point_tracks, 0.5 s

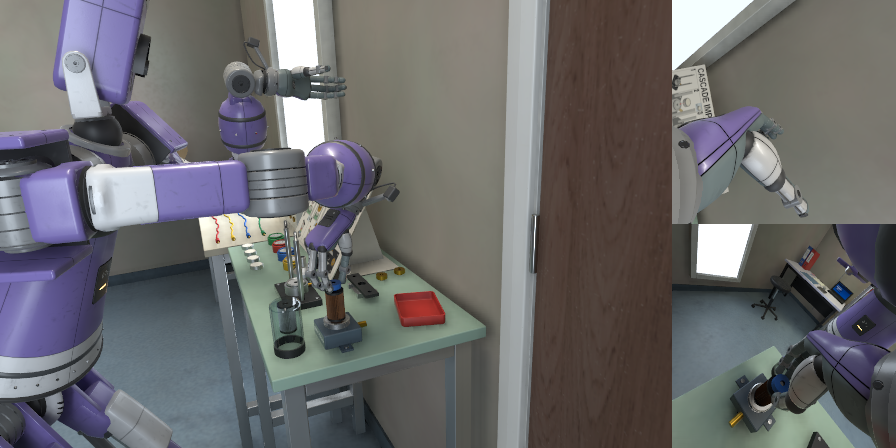R -5 109 881, 7 96 28, -74 24 -63, 27, tips 14 24 124, 25 66 125, 7 67 126, -10 43 56. L -6 -353 1103, 95 -2 -31, -31 1 -95, 96, tips 15 12 123, 21 -106 124, 4 -106 125, -13 -107 122. Base. Camera 473, -8 -96 -28
0: (327.6, 220.1, 0.846)
1: (341.4, 276.5, 0.895)
2: (323.2, 284.4, 0.866)
3: (0.014, 0.024, 0.124)
4: (0.025, 0.066, 0.125)
5: (0.007, 0.067, 0.126)
6: (-0.010, 0.043, 0.056)
10: (286.4, 81.1, 1.140)
11: (324.6, 67.9, 1.048)
12: (339.8, 82.0, 1.158)
13: (0.015, 0.012, 0.123)
14: (0.021, -0.106, 0.124)
15: (0.004, -0.106, 0.125)
16: (-0.013, -0.107, 0.122)
base: (0.000, 0.000, 0.000)

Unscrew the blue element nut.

0: (327.4, 220.5, 0.846)
1: (346.5, 281.1, 0.874)
2: (318.8, 280.6, 0.887)
3: (0.015, 0.022, 0.124)
4: (0.024, 0.072, 0.125)
5: (0.007, 0.073, 0.125)
6: (-0.010, 0.040, 0.066)
10: (286.4, 81.0, 1.140)
11: (324.5, 67.7, 1.048)
12: (339.8, 81.9, 1.158)
